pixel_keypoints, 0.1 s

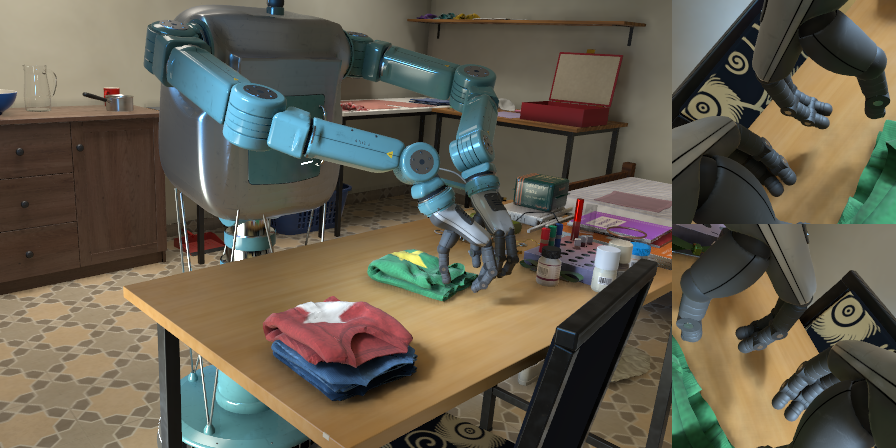R 221 97 1113, -9 95 31, 95 17 -27, 36, tips 15 22 124, 21 72 125, 4 72 125. L 281 79 1184, -9 95 31, -48 -31 82, 36, tips 15 -21 124, 21 -72 125, 4 -73 125. Base. Camera 440, 4 -96 -28

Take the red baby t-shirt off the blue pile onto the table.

R629472497605568495640576492t500499500i500501500m500501500 L658459501639544500661560495t500501500i500499500m500499500
